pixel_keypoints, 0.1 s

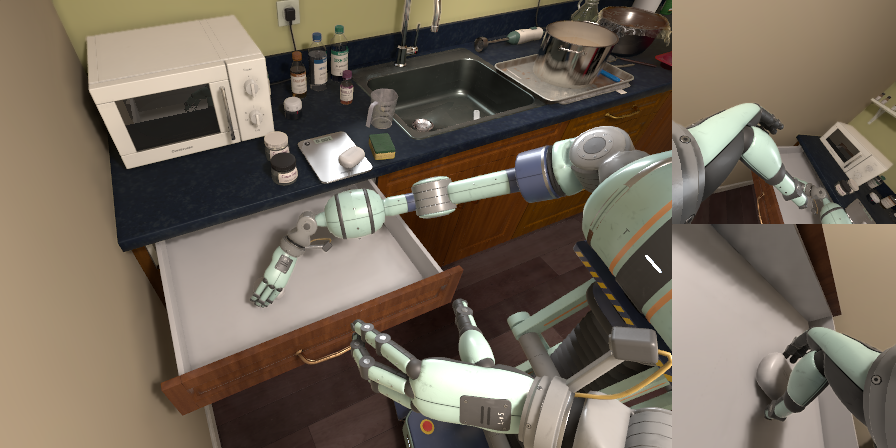R -182 175 1071, -50 49 72, -25 71 -66, 78, tips 15 0 125, 21 93 126, 4 94 125, -12 94 122. L 82 105 430, -23 -37 90, 97 -20 16, 96, tips 15 12 123, 21 -106 124, 4 -106 125, -13 -107 122. Camera 920, 0 -69 -73

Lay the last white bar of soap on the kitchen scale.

R450569501440572503425620498t500500500i500500500m500500500r500500500 L633772500623624500524661500
